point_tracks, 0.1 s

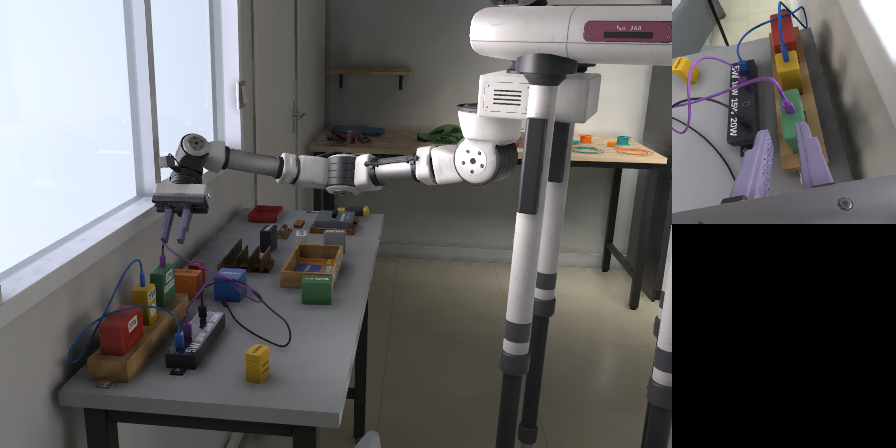R -336 26 1401, -7 84 -54, -100 -3 7, 23. Base. Camera 1400, 1 -96 -27
0: (183.0, 188.5, 1.466)
1: (182.3, 236.1, 1.400)
2: (162.0, 235.4, 1.403)
base: (0.000, 0.000, 0.000)

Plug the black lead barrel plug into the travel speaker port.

0: (185.0, 180.6, 1.451)
1: (189.0, 232.5, 1.402)
2: (168.4, 232.3, 1.403)
